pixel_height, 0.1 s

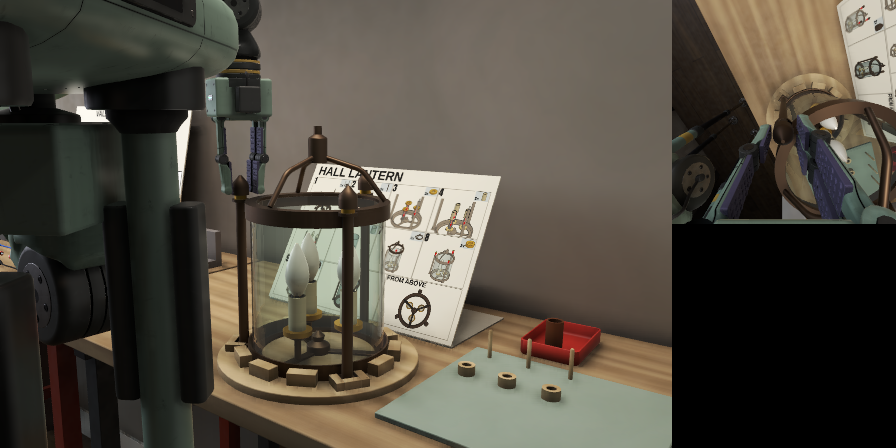R -140 96 900, 0 100 0, 88 0 48, 31. Base. Camera 367, 0 18 98, 100 0 0

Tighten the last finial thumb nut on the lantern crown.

R240180271500500500484 B500500500
